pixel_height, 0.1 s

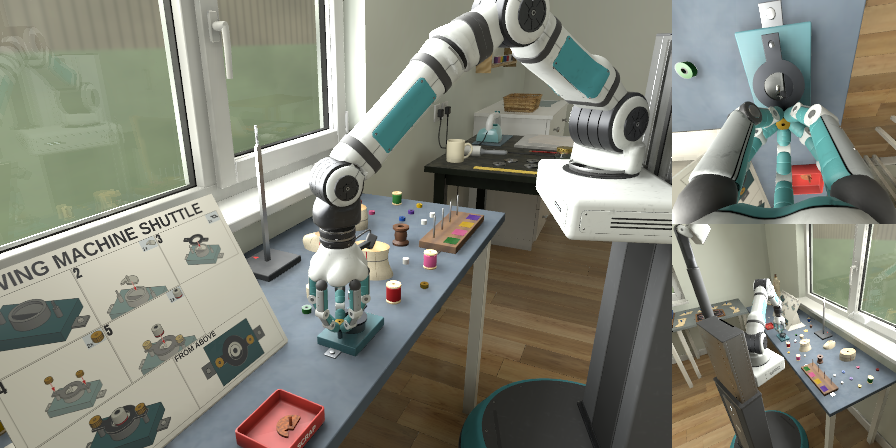R -7 453 725, 0 100 0, -3 0 -100, 12, tips 0 -14 146, 13 -4 146, 8 11 147, -8 12 146, -15 -4 147. Base. Camera 506, -1 35 94, 100 3 0

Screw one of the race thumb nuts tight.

R339320053500552500488t500509495i489503493m492490493r506490493l513503492 B500500500
